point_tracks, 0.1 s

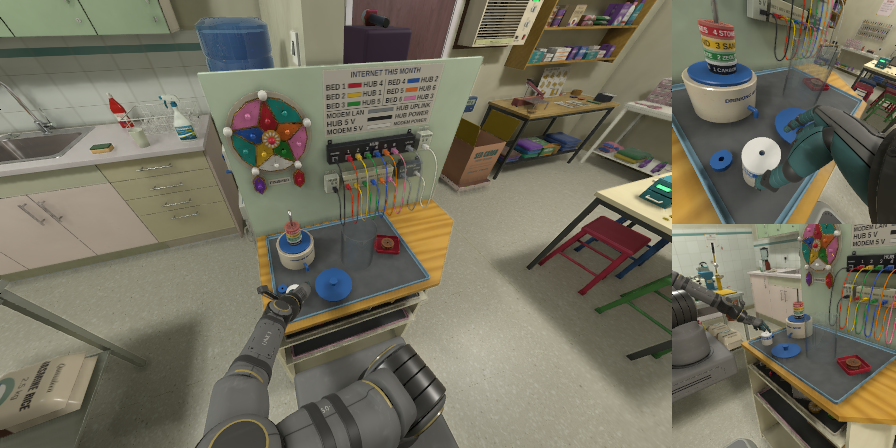R -129 226 743, -34 33 88, 77 -44 46, 49, tips 13 -3 104, 13 81 105, 6 37 62. Base. Head -18 44. Camera 766, 0 -72 -69
0: (303.8, 288.5, 0.637)
1: (286.9, 297.3, 0.727)
2: (304.7, 285.3, 0.759)
3: (0.013, -0.003, 0.104)
4: (0.013, 0.081, 0.105)
5: (0.006, 0.037, 0.062)
base: (0.000, 0.000, 0.000)
head: (-0.315, 0.768)

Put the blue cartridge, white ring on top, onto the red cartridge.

0: (303.2, 288.9, 0.645)
1: (286.6, 297.5, 0.735)
2: (304.2, 285.6, 0.766)
head: (-0.313, 0.768)
